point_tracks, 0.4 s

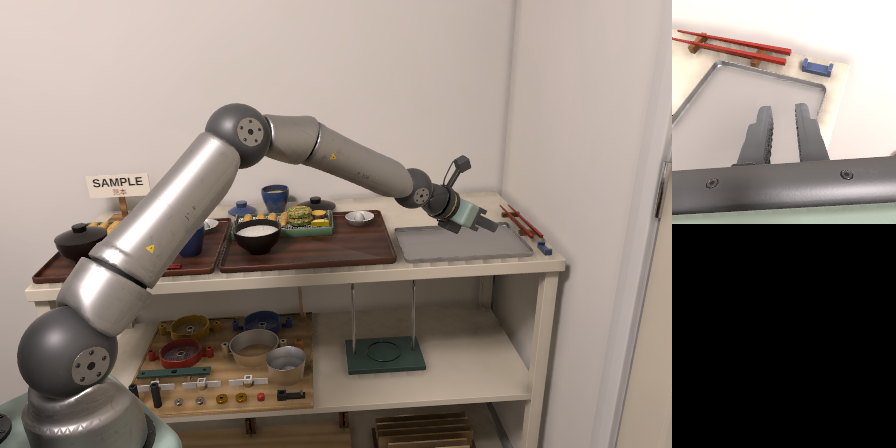R 321 0 1155, 79 30 53, 45 31 -84, 19. Base. Camera 1333, -4 -93 -37
0: (447.7, 204.9, 1.091)
1: (479.9, 220.2, 1.171)
2: (492.5, 226.0, 1.138)
base: (0.000, 0.000, 0.000)

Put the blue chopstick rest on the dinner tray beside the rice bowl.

0: (488.2, 211.7, 1.060)
1: (518.2, 226.4, 1.141)
2: (532.3, 232.6, 1.108)
